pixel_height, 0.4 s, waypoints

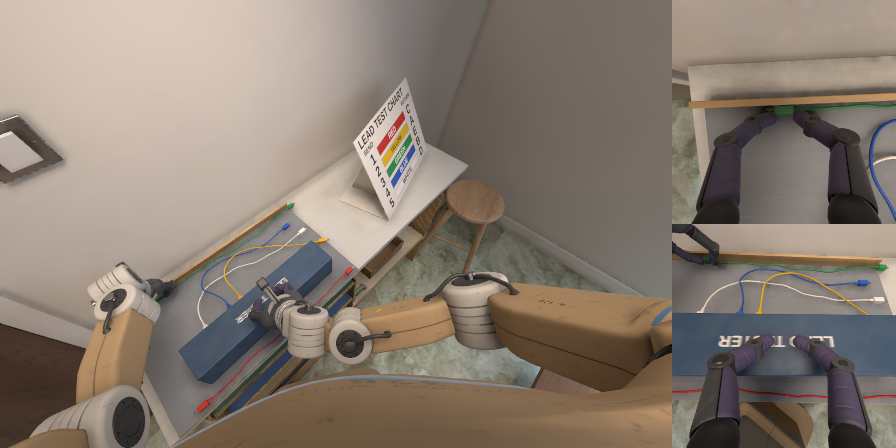R -167 629 244, -51 69 51, 71 1 70, 22, tips 0 -20 146, 0 19 146. L -478 711 269, -26 93 26, 71 0 70, 18, tips 0 19 146, 0 -16 145. Base. Camera 737, 0 81 59, 100 0 0

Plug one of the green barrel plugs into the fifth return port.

R267297098499500498513t500494502i500508502 L159307031501502500499t500500501i500498502 B500500500
